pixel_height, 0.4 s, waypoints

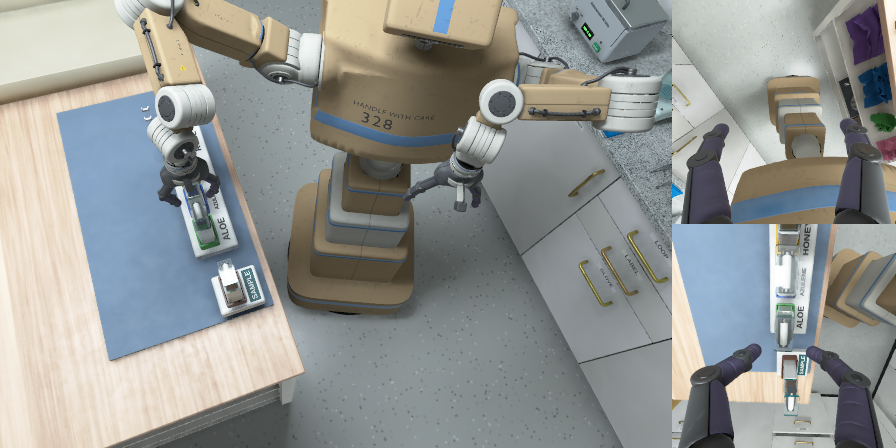R -211 1016 490, -1 100 0, 94 1 35, 52, tips 0 -35 146, 0 34 147. L 322 959 482, 0 100 0, -100 0 6, 126, tips 0 75 146, 0 -74 147. Base. Camera 1269, 9 91 40, 100 -10 0

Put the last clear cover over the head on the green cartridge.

done
